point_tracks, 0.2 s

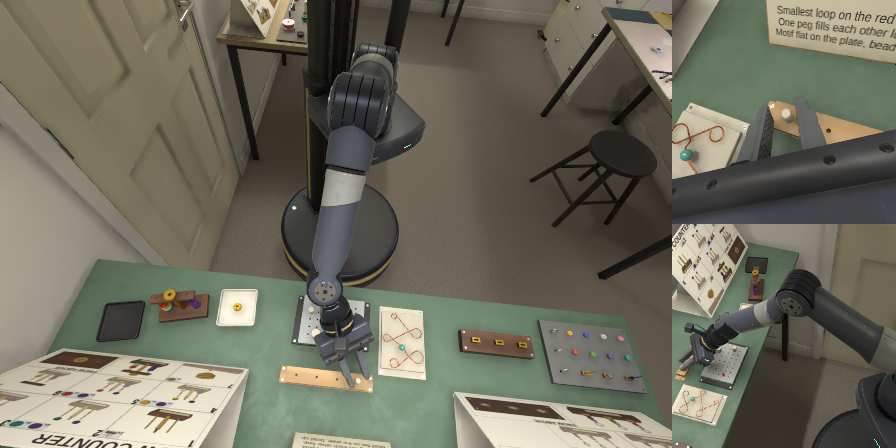R 46 326 690, 31 93 22, -89 36 -28, 26. Camera 802, 6 -52 -85
0: (339.2, 327.7, 0.664)
1: (365.7, 370.5, 0.696)
2: (347.1, 381.1, 0.684)

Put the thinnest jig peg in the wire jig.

0: (339.6, 331.5, 0.672)
1: (365.8, 373.7, 0.704)
2: (347.4, 384.2, 0.691)
